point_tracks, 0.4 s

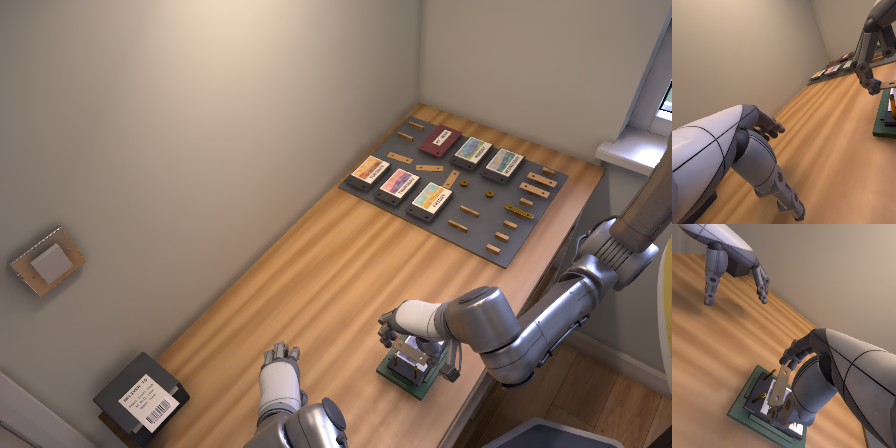R 134 230 943, 7 65 76, -79 -42 44, 67, tips 12 9 134, 26 92 135, 7 92 135, -10 45 65. L -67 292 939, 14 36 92, 27 88 -39, 104, tips 9 10 133, 25 -112 135, 6 -113 135, -11 -113 131. Base. Camera 956, -9 -66 -75
0: (411.3, 315.9, 0.852)
1: (429.4, 362.3, 0.925)
2: (388.7, 337.1, 0.962)
3: (0.012, 0.009, 0.134)
4: (0.026, 0.092, 0.135)
5: (0.007, 0.092, 0.135)
6: (-0.010, 0.045, 0.065)
10: (282.4, 378.4, 0.828)
11: (306.4, 419.3, 0.915)
12: (289.8, 350.9, 0.963)
13: (0.009, 0.010, 0.133)
14: (0.025, -0.112, 0.135)
15: (0.006, -0.113, 0.135)
16: (-0.011, -0.113, 0.131)
base: (0.000, 0.000, 0.000)

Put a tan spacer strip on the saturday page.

0: (410.7, 318.0, 0.854)
1: (425.2, 362.0, 0.929)
2: (391.5, 341.1, 0.961)
3: (0.011, 0.015, 0.134)
4: (0.026, 0.090, 0.135)
5: (0.007, 0.089, 0.135)
10: (282.4, 378.4, 0.828)
11: (306.3, 419.4, 0.915)
12: (289.8, 351.0, 0.963)
